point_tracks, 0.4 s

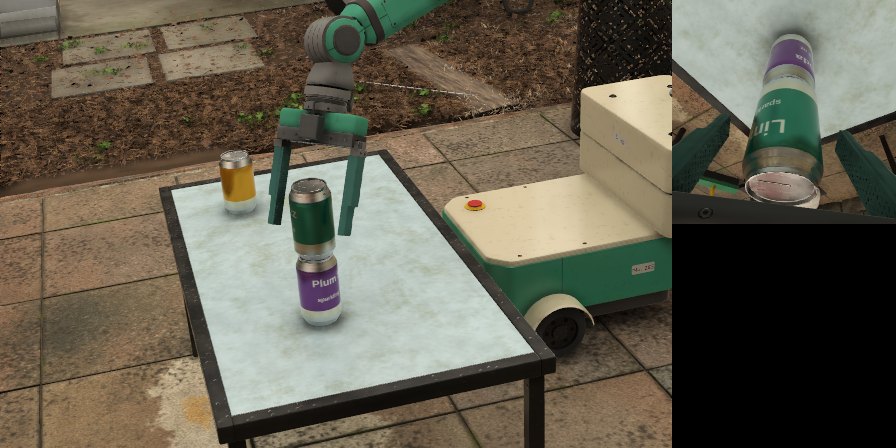R -40 -3 1615, -14 99 3, 88 14 -46, 110. Camera 1261, -8 -90 -43
0: (319.5, 142.1, 1.611)
1: (272.0, 215.4, 1.645)
2: (346.5, 227.2, 1.585)

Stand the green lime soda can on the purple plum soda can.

0: (324.9, 98.4, 1.607)
1: (272.1, 172.1, 1.645)
2: (357.5, 183.8, 1.576)
